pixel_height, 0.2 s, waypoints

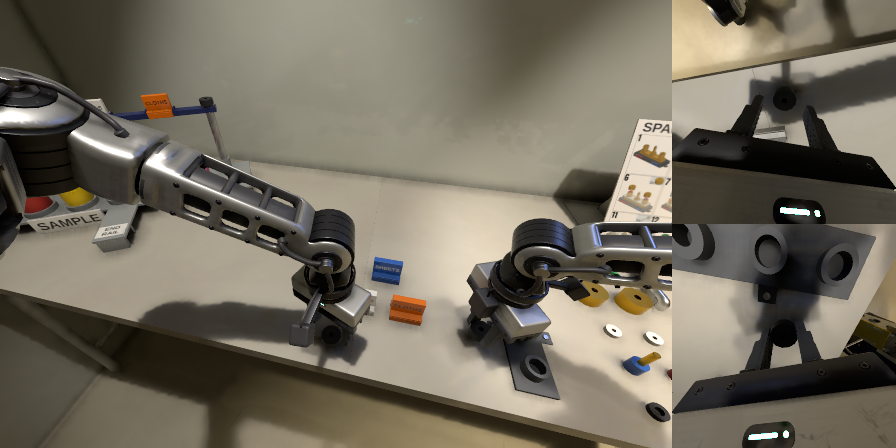R 257 455 226, 0 100 0, 17 0 -99, 32. L -8 437 223, 0 100 0, -81 0 58, 56. Base. Head 0 42. Camera 488, 0 67 74, 100 0 0

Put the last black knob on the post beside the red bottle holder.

R480328033500500500468 L330327045 B500500500
